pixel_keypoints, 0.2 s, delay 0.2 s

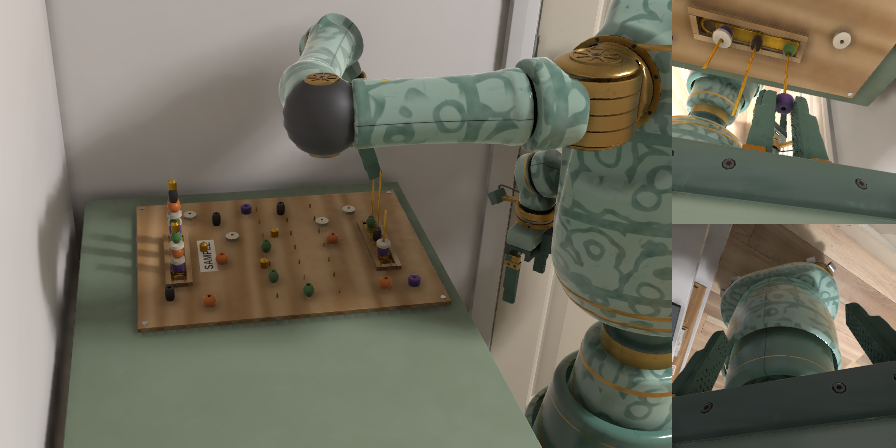R 332 99 1578, -3 86 50, 59 -39 71, 110. L 56 -89 1392, 30 79 53, -19 -50 84, 16. Base. Camera 1583, 3 -86 -50

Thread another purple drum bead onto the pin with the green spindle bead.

L511321503532416499535425508 B500500500
